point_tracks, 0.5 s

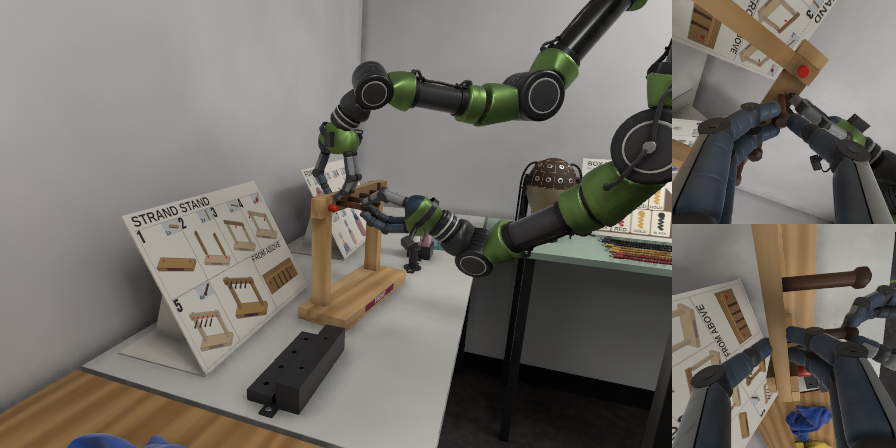R 1 -67 938, -4 97 25, 86 16 -48, 10, tips 0 -18 145, 12 9 144, -12 9 145. L 68 -35 903, -87 -17 46, -20 -73 -65, 6, tips 0 11 144, 12 -12 146, -12 -11 145. Base. Camera 442, 3 -97 -25
0: (337.4, 136.0, 0.908)
1: (329.4, 191.5, 0.945)
2: (341.4, 193.2, 0.931)
3: (0.000, -0.018, 0.145)
4: (0.012, 0.009, 0.144)
5: (-0.012, 0.009, 0.145)
10: (422.9, 215.8, 0.847)
11: (366.6, 201.5, 0.895)
12: (368.5, 210.8, 0.911)
13: (0.000, 0.011, 0.144)
14: (0.012, -0.012, 0.146)
15: (-0.012, -0.011, 0.145)
base: (0.000, 0.000, 0.000)

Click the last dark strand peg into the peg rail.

0: (336.0, 137.0, 0.909)
1: (330.5, 192.7, 0.944)
2: (338.5, 193.7, 0.934)
3: (0.000, 0.008, 0.133)
4: (0.012, -0.003, 0.140)
5: (-0.012, -0.007, 0.137)
10: (424.9, 215.4, 0.845)
11: (368.5, 202.1, 0.894)
12: (369.9, 209.3, 0.907)
13: (0.000, -0.003, 0.138)
14: (0.012, 0.002, 0.140)
15: (-0.012, 0.000, 0.142)
